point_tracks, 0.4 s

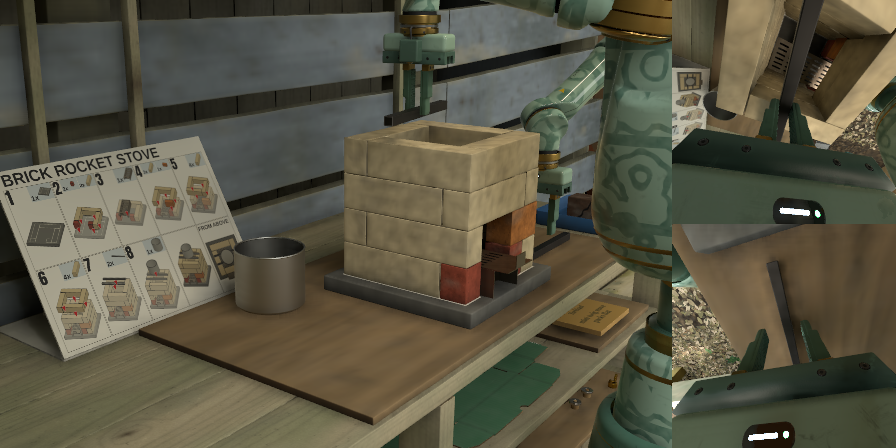R 402 4 1641, 1 96 26, -79 -16 60, 46. L 137 -196 1386, 0 96 26, 88 12 -45, 16. Base. Camera 528, 0 -96 -27
0: (540.3, 165.9, 1.609)
1: (552.4, 227.8, 1.621)
2: (521.5, 222.5, 1.661)
10: (418.1, 33.2, 1.355)
11: (426.2, 106.9, 1.378)
12: (406.6, 105.7, 1.394)
base: (0.000, 0.000, 0.000)

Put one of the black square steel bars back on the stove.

0: (538.6, 175.9, 1.613)
1: (550.1, 237.6, 1.625)
2: (519.4, 231.9, 1.664)
10: (429.9, 38.4, 1.401)
11: (432.7, 109.4, 1.428)
12: (422.9, 108.5, 1.440)
